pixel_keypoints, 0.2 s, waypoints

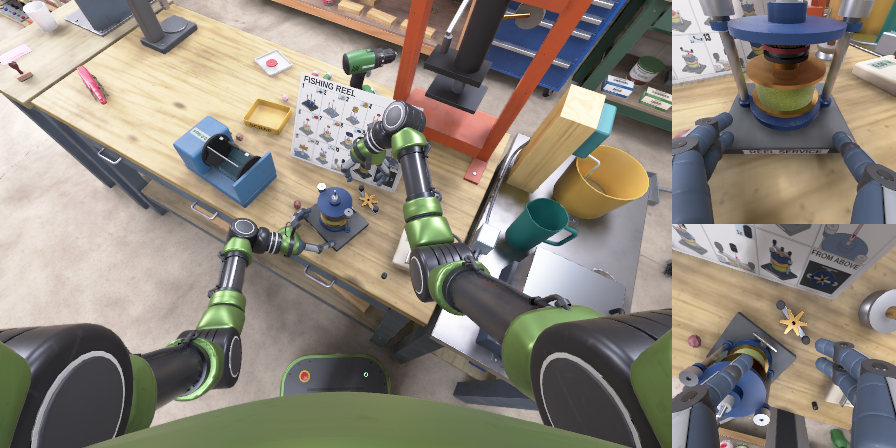R 82 -131 914, 1 45 89, 100 4 -2, 68, tips 0 -43 146, 12 42 146, -12 42 147. L -54 13 971, 67 -31 67, 63 72 -29, 109, tips 0 63 146, 12 -63 147, -12 -63 147. Base. Camera 1802, 0 -46 -89

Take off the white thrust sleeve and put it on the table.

R515388435495432441531431443t500500500i500500500m500500500 L452529508496534508468485509t500501500i500500500m500500500 B500500500
